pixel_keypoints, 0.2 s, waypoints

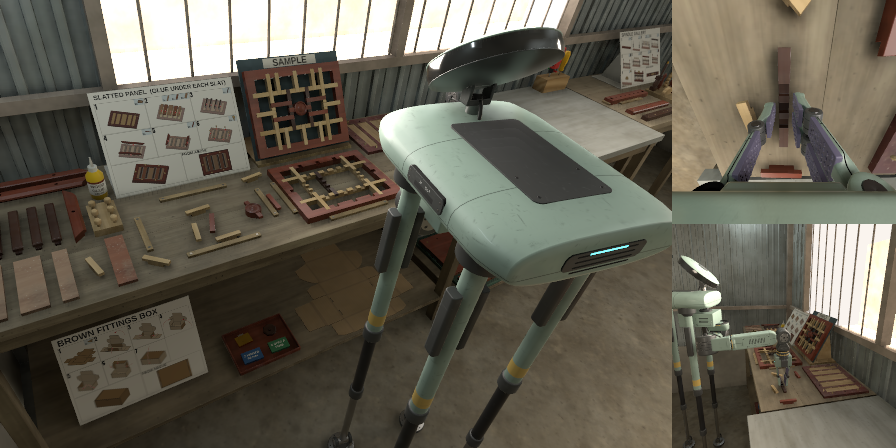R 382 -234 1659, -11 77 63, -50 -59 63, 22. Base. Camera 861, 11 -77 -63

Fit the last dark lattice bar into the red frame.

R611363504 B500500500
